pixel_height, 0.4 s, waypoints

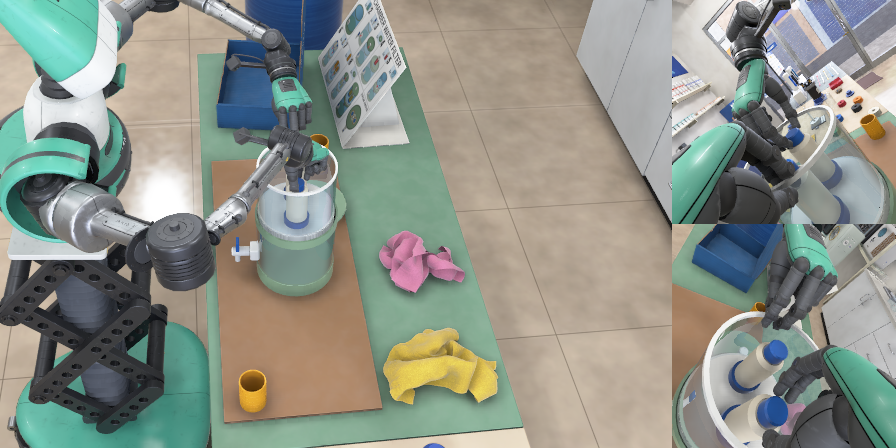R -11 1210 1264, 2 100 0, 28 0 96, 34, tips 15 22 124, 23 71 126, 6 71 126, -10 39 64, -22 39 59. L -39 1209 1385, 13 88 -46, -24 47 85, 0, tips 15 -40 124, 24 -52 126, 6 -53 125, -10 -43 56, -22 -42 51. Base. Camera 1536, 4 72 69, 100 -5 0

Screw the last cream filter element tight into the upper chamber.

R298182324500401500501t500500500i500500500m500500500r500501502l500500501 L288141328499500500501t505465480i495521489m499521486r500500500l501501501 B500501500
